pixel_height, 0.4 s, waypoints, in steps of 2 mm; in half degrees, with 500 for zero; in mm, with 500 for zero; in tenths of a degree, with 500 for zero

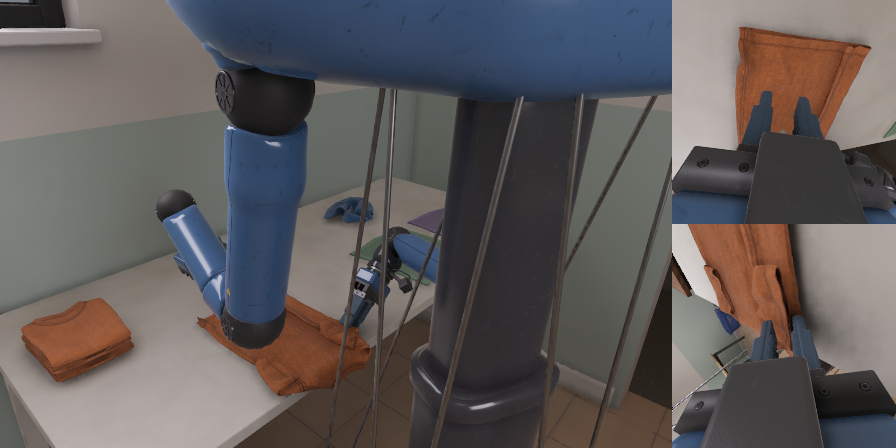R 44 655 935, -51 67 -54, 46 74 49, 20. L -254 573 953, 23 94 25, 64 -35 69, 26. Base. Camera 1484, 1 40 92, 100 -2 0

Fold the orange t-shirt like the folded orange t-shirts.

R348321417500500500500 L216285456 B500500500
